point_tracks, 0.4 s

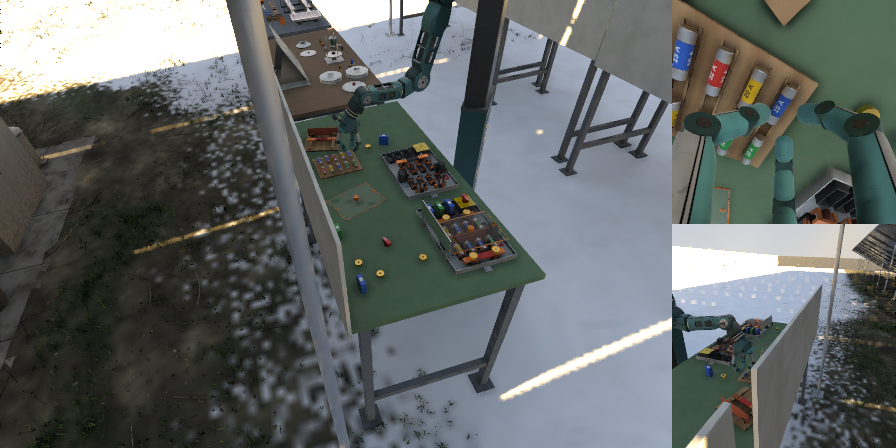R 65 -351 1788, 8 72 69, 96 -24 13, 30, tips 0 -23 153, 20 11 152, -20 12 152. Base. Camera 1890, -9 -72 -69
0: (347.7, 122.3, 1.705)
1: (344.1, 147.1, 1.784)
2: (354.6, 144.8, 1.791)
3: (0.000, -0.023, 0.153)
4: (0.020, 0.011, 0.152)
5: (-0.020, 0.012, 0.152)
base: (0.000, 0.000, 0.000)

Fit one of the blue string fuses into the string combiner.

0: (348.1, 128.6, 1.728)
1: (344.8, 152.9, 1.807)
2: (355.2, 150.4, 1.814)
3: (0.000, -0.024, 0.153)
4: (0.020, 0.012, 0.152)
